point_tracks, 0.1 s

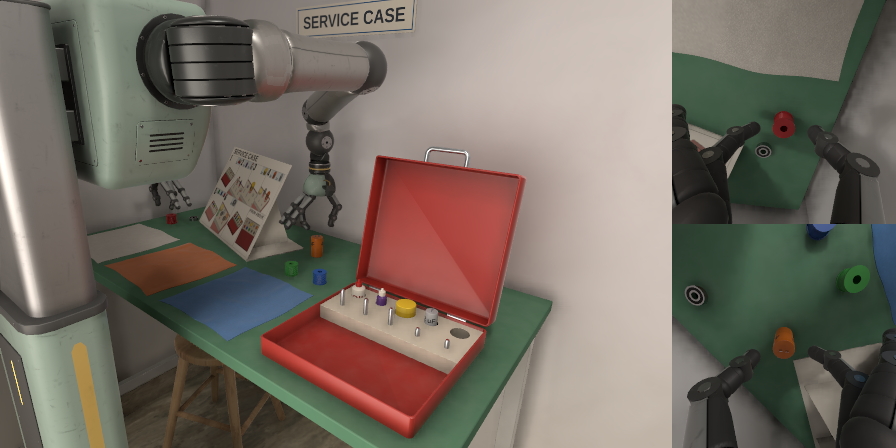R -48 -2 1197, -2 95 32, -90 12 -41, 55, tips 0 -37 145, 23 103 129, 0 35 147, -23 103 129. L -600 -72 1462, -3 95 31, -84 -19 50, 55, tips 0 37 145, 23 -102 129, 0 -35 146, -23 -102 129. Base. Camera 481, 2 -95 -31
0: (318.6, 181.1, 1.159)
1: (330.0, 220.6, 1.213)
2: (306.0, 223.7, 1.182)
3: (0.000, -0.037, 0.145)
4: (0.023, 0.103, 0.129)
5: (0.000, 0.035, 0.147)
6: (-0.023, 0.103, 0.129)
10: (160.3, 168.4, 1.425)
11: (156.9, 200.6, 1.481)
12: (170.5, 204.1, 1.444)
13: (0.000, 0.037, 0.145)
14: (0.023, -0.102, 0.129)
15: (0.000, -0.035, 0.146)
16: (-0.023, -0.102, 0.129)
base: (0.000, 0.000, 0.000)

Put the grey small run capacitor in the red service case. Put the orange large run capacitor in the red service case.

0: (317.2, 186.5, 1.177)
1: (328.6, 225.2, 1.231)
2: (304.8, 228.4, 1.199)
4: (0.023, 0.102, 0.129)
5: (0.000, 0.036, 0.147)
6: (-0.023, 0.102, 0.129)
10: (164.2, 172.2, 1.444)
11: (160.7, 203.9, 1.499)
12: (174.3, 207.5, 1.462)
15: (0.000, -0.036, 0.146)
16: (-0.023, -0.102, 0.130)
